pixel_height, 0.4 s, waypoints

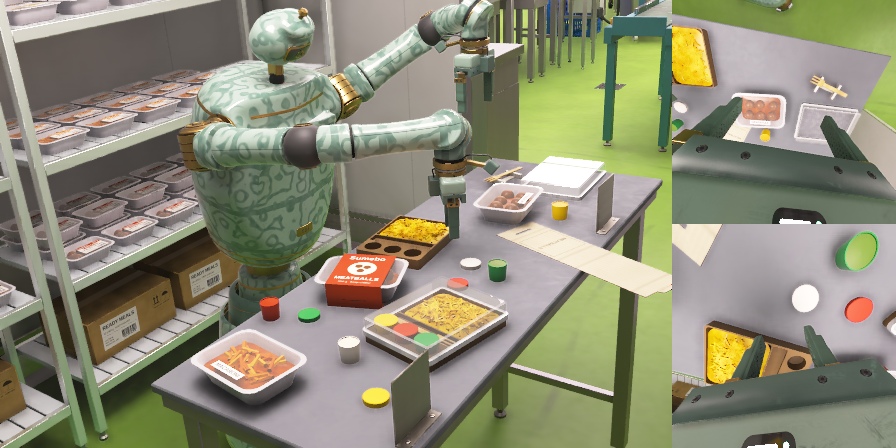R 190 647 1489, 0 100 1, -1 1 -100, 55. L 298 471 1828, 0 100 0, 65 0 76, 110. Base. Camera 721, -3 38 92, 100 9 0

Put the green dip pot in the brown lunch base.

R451226074 L474101250 B528492500
